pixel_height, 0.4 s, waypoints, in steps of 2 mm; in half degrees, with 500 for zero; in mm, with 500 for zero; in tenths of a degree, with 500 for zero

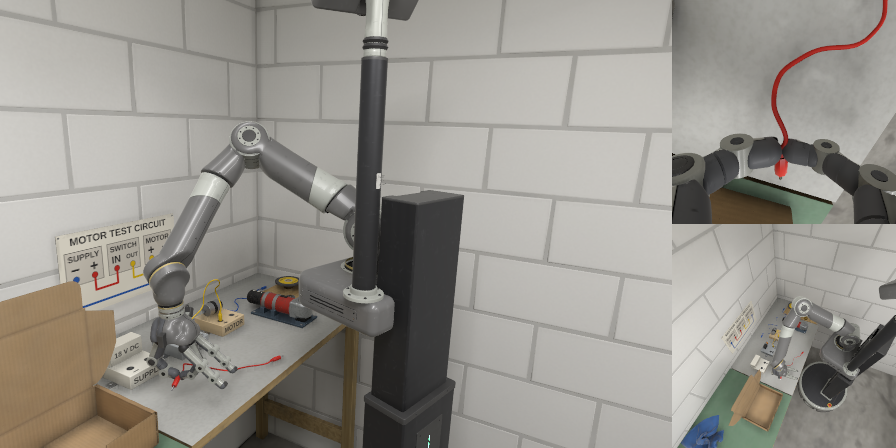R -373 633 997, 6 100 4, 99 -5 -14, 0, tips 0 -14 157, 30 126 155, 0 9 160, -30 123 158. Base. Camera 1561, 1 22 98, 100 -3 0

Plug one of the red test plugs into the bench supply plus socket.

R175363474542475498501t500508496i500500500m500487493r500503497
